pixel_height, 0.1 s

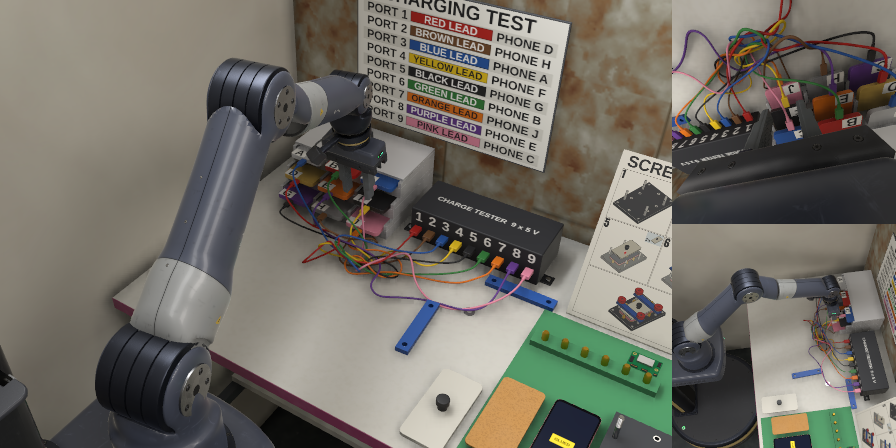R 27 853 1184, 8 99 13, -84 0 54, 37. Base. Camera 980, -1 62 78, 100 2 0

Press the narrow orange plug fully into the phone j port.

R361194118499500500500 B500500500
